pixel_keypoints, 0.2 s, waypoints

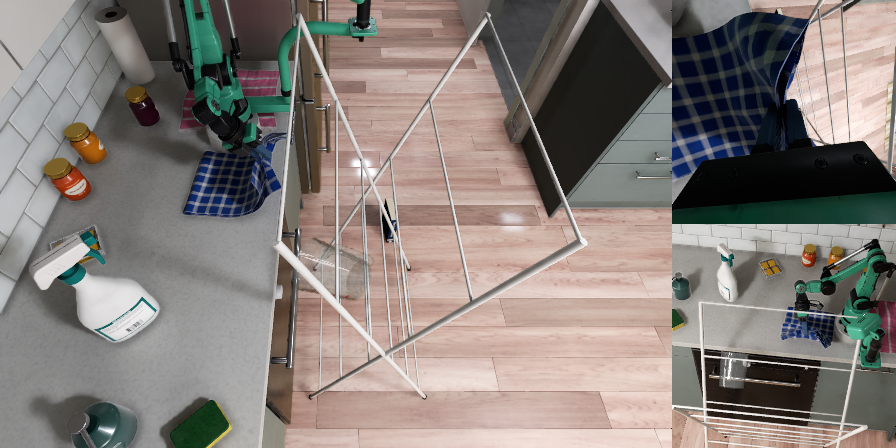R -164 -156 864, 44 31 84, 90 -19 -40, 7. Camera 754, 0 -55 -83

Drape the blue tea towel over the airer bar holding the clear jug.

R395350490434388479441383479
